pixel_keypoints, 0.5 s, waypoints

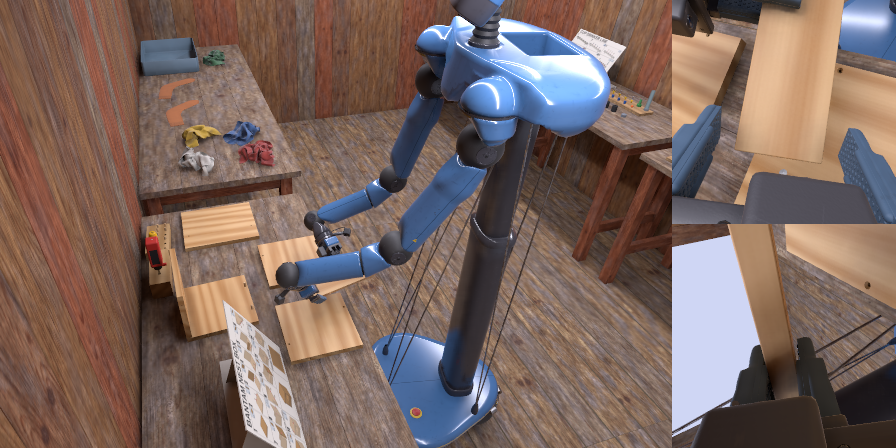R 24 169 1725, 46 81 -37, -23 51 83, 22. L -71 205 1647, 30 25 92, 46 81 -37, 94. Base. Camera 1300, 2 -80 -60

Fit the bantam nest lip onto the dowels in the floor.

R490529500507569505506573495 L461581481482612482467568483 B500500500
